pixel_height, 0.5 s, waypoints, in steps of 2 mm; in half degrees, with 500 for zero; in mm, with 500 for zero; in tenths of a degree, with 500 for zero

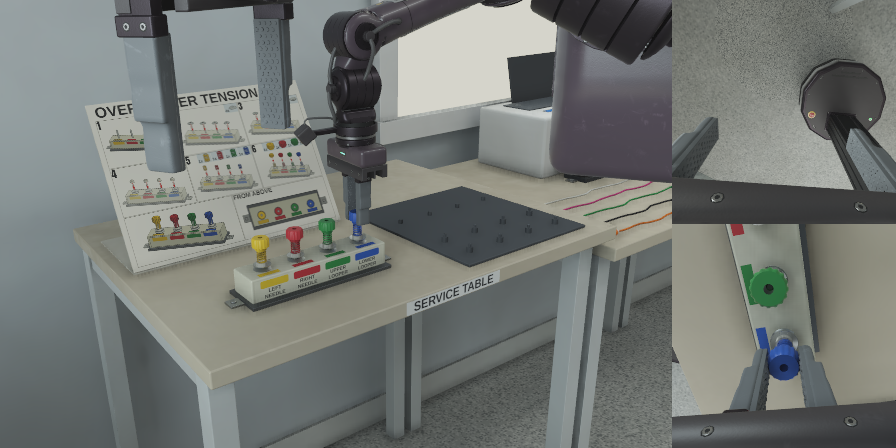R 24 365 1043, 0 100 0, -49 0 87, 24. L -72 87 421, 0 100 0, 44 0 90, 110. Base. Camera 1308, -1 34 94, 100 3 0

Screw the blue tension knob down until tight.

R356214471500632500476 L225127610500500500500 B500500500
